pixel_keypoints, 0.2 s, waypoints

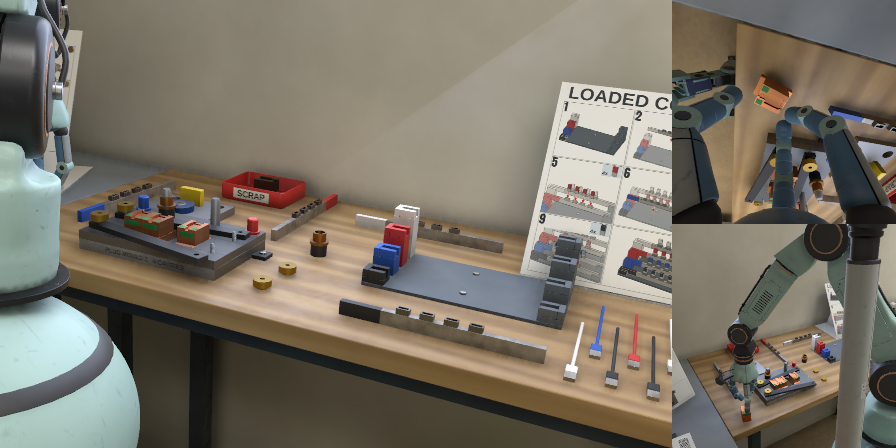R -425 -49 1061, -8 95 32, 63 -20 75, 35, tips 0 -56 147, 8 5 147, -9 5 146. Base. Camera 381, 7 -95 -31

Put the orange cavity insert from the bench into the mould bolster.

R203337507189465505226455508t500500500i499500500m501501500
